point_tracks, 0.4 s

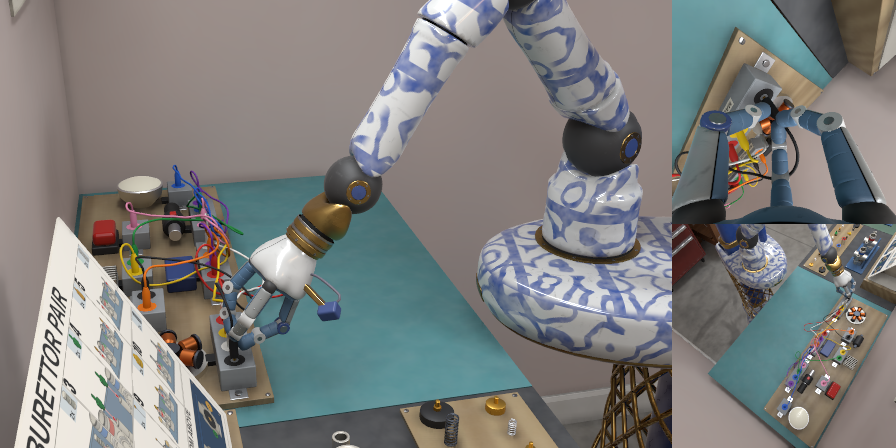R -138 141 1078, -64 76 13, -69 -49 -54, 11, tips 0 -26 146, 6 -4 138, -7 -4 139. Base. Camera 1476, 1 -91 -41
0: (287.3, 261.8, 1.062)
1: (238.7, 335.7, 1.086)
2: (220.7, 325.8, 1.070)
3: (0.000, -0.026, 0.146)
4: (0.006, -0.004, 0.138)
5: (-0.007, -0.004, 0.139)
base: (0.000, 0.000, 0.000)

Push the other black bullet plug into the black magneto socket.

0: (289.1, 271.6, 1.069)
1: (243.5, 346.2, 1.096)
2: (220.8, 334.2, 1.075)
3: (0.000, -0.027, 0.147)
4: (-0.012, -0.007, 0.126)
5: (0.011, -0.007, 0.126)
